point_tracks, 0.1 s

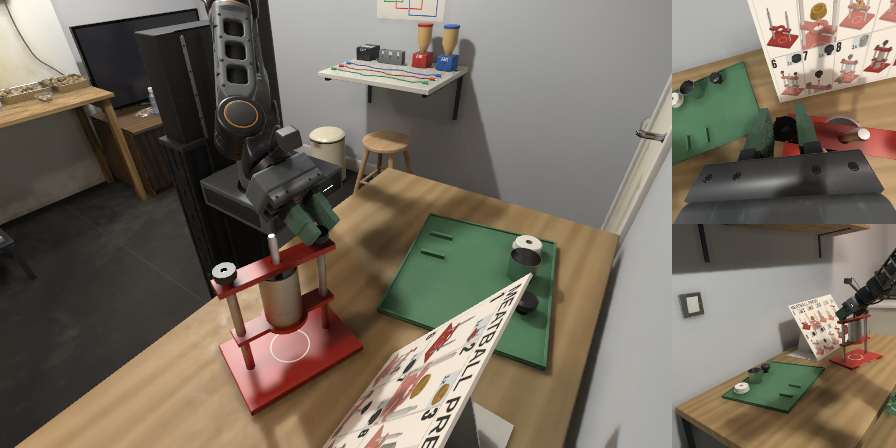R -24 4 541, 63 77 -13, -67 45 -59, 28. Base. Camera 545, -4 -81 -58
0: (266.3, 162.8, 0.556)
1: (329.2, 218.7, 0.555)
2: (305.8, 234.1, 0.527)
base: (0.000, 0.000, 0.000)

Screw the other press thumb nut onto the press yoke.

0: (266.3, 162.9, 0.556)
1: (332.3, 216.8, 0.558)
2: (302.5, 236.4, 0.523)
